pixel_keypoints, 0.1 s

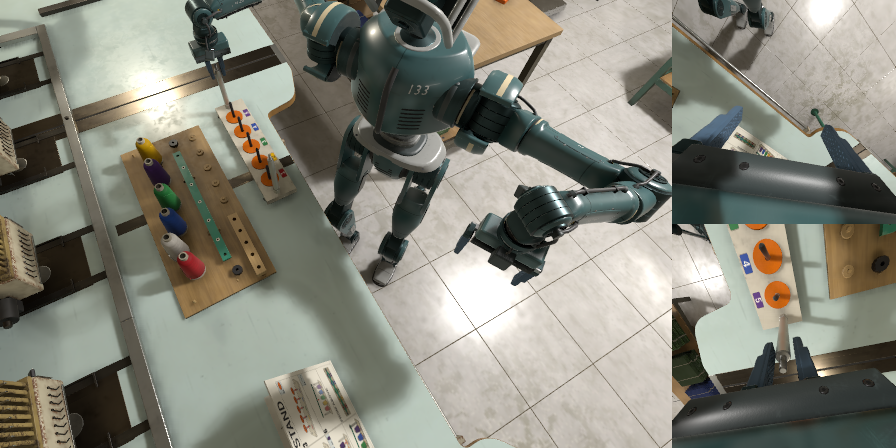R -390 -497 1242, -3 45 89, -88 42 -24, 26. L 297 76 737, -3 46 89, 84 49 -22, 110. Base. Camera 1068, 3 -46 -89

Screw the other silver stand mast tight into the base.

R372226500386268503377280497 L677518500 B500500500
